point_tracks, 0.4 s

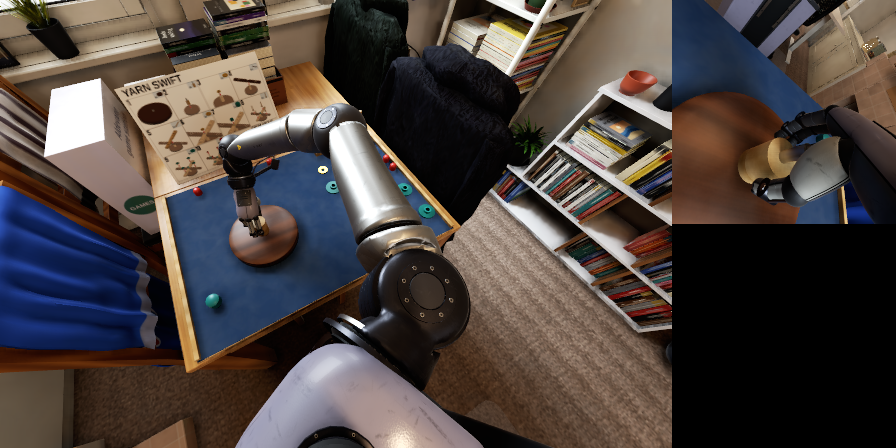R -212 -2 675, -1 51 86, 13 85 -51, 44, tips 12 11 104, 20 68 106, 5 68 106, -9 35 50. Base. Head -52 59. Camera 664, 0 -51 -86
0: (244.7, 196.0, 0.572)
1: (258.5, 212.8, 0.691)
2: (257.9, 232.4, 0.659)
3: (0.012, 0.011, 0.104)
4: (0.020, 0.068, 0.106)
5: (0.005, 0.068, 0.106)
6: (-0.009, 0.035, 0.050)
base: (0.000, 0.000, 0.000)
head: (-0.902, 1.033)

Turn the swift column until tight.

0: (244.4, 196.3, 0.571)
1: (248.6, 218.1, 0.682)
2: (267.8, 227.2, 0.667)
4: (0.020, 0.069, 0.106)
5: (0.006, 0.068, 0.106)
6: (-0.009, 0.034, 0.055)
head: (-0.902, 1.031)
